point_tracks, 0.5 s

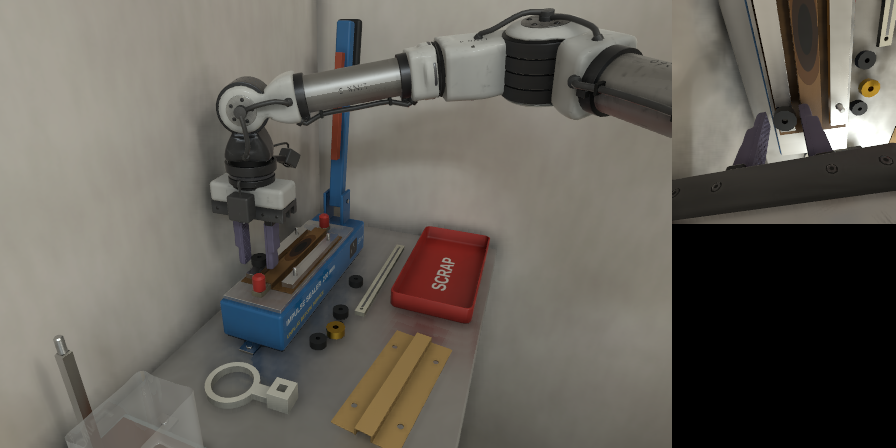R -116 49 668, 0 90 43, 95 14 -29, 34. Base. Camera 428, 0 -90 -43
0: (251.4, 180.3, 0.616)
1: (241.7, 252.7, 0.676)
2: (274.0, 258.7, 0.660)
base: (0.000, 0.000, 0.000)

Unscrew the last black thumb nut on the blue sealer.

0: (251.5, 180.7, 0.616)
1: (256.4, 250.6, 0.683)
2: (260.0, 261.5, 0.653)
